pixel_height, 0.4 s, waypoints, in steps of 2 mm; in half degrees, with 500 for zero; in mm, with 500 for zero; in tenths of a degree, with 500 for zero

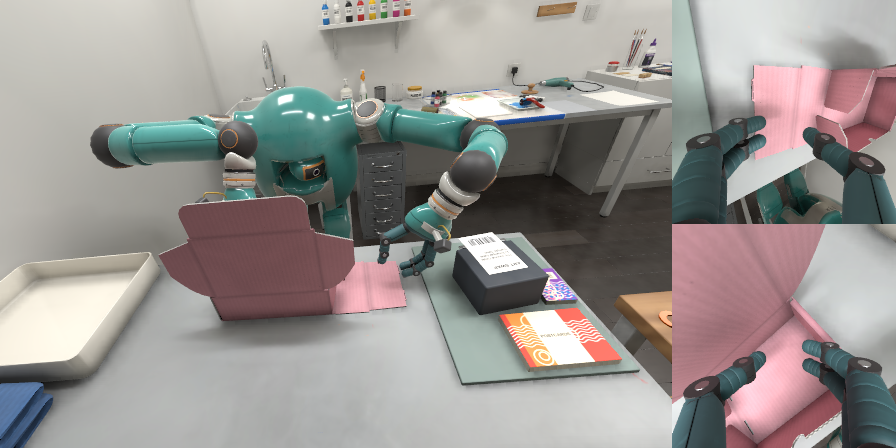R -227 385 462, -11 90 -42, -78 19 60, 39, tips 0 -28 145, 12 28 146, -12 28 146. L 84 434 478, -55 84 0, -84 -55 -1, 40, tips 0 29 145, 12 -27 146, -12 -27 147. Base. Camera 1293, -5 56 83, 100 9 0

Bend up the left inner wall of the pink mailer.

R257257454526544476500t500500500i500500500m500500500 L394262429500500500501t500500500i500500500m500499500
